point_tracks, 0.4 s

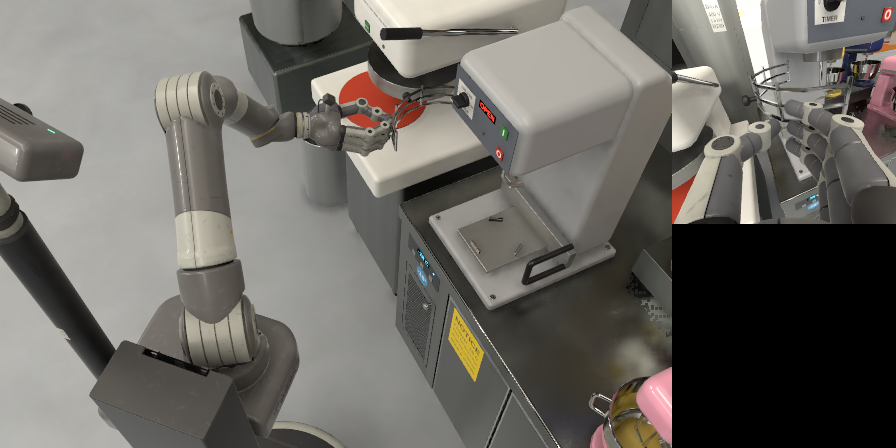R 109 -233 1586, 99 -4 15, 10 89 -45, 7, tips 0 -17 176, 30 9 176, 0 14 178, -30 14 178. Camera 2352, -4 -60 -80
0: (331.1, 124.1, 1.567)
1: (381.0, 118.5, 1.592)
2: (382.6, 128.2, 1.580)
3: (0.000, -0.017, 0.176)
4: (0.030, 0.009, 0.176)
5: (0.000, 0.014, 0.178)
6: (-0.030, 0.014, 0.178)

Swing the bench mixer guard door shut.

0: (345.5, 152.6, 1.512)
1: (396.9, 147.4, 1.537)
2: (399.0, 156.2, 1.521)
4: (0.030, 0.021, 0.180)
